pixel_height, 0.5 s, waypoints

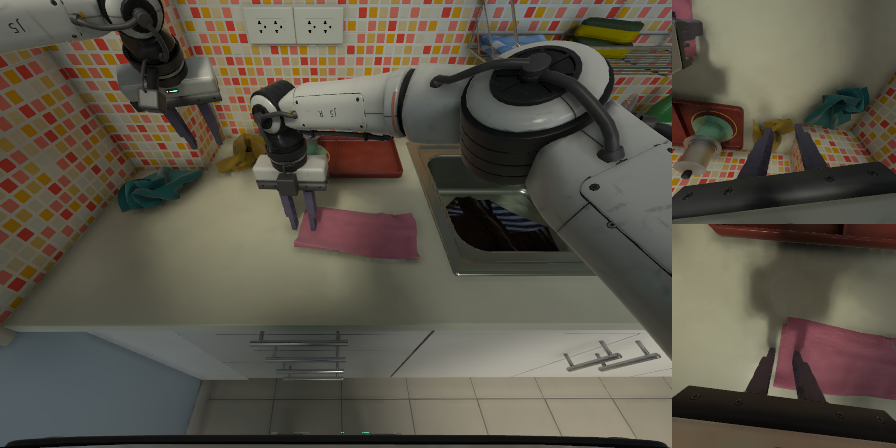R -73 414 365, 6 100 -1, 99 -6 -11, 32. L -279 268 475, -15 90 41, -94 0 -34, 40. Base. Head 0 49. Camera 427, 0 75 66, 100 0 0

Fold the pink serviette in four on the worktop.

R304223014500500500493 L204139159 B500500500 E500499
